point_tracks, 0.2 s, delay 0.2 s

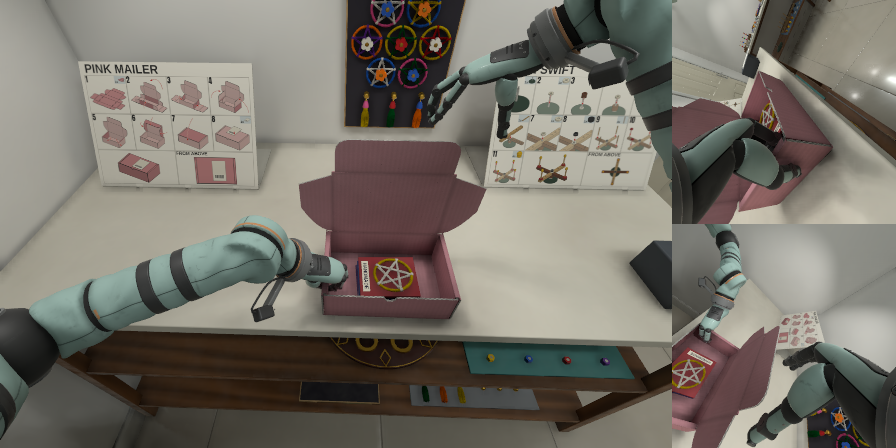R 188 -144 452, -3 60 80, -93 -30 19, 81, tips 13 -11 103, 17 85 105, 3 90 105. L -17 110 583, -4 41 91, -99 8 -8, 4, tips 14 -29 104, 21 -44 105, 5 -47 105. Base. Head 0 35. Camera 1317, 0 -70 -72
0: (504.4, 31.9, 0.356)
1: (501.9, 131.2, 0.443)
2: (430.9, 114.3, 0.462)
3: (0.013, -0.011, 0.103)
4: (0.017, 0.085, 0.105)
5: (0.003, 0.090, 0.105)
10: (326.9, 263.6, 0.473)
11: (319.5, 283.3, 0.582)
12: (332.6, 282.1, 0.584)
13: (0.014, -0.029, 0.104)
14: (0.021, -0.044, 0.105)
15: (0.005, -0.047, 0.105)
base: (0.000, 0.000, 0.000)
head: (-0.001, 0.614)

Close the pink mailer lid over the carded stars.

0: (504.5, 31.9, 0.356)
1: (501.9, 131.2, 0.443)
2: (431.0, 114.2, 0.461)
3: (0.013, -0.010, 0.103)
4: (0.018, 0.088, 0.105)
5: (0.003, 0.089, 0.105)
10: (329.5, 262.5, 0.474)
11: (320.7, 283.1, 0.582)
12: (331.4, 281.2, 0.584)
13: (0.022, -0.054, 0.092)
14: (0.016, -0.030, 0.098)
15: (0.004, -0.039, 0.101)
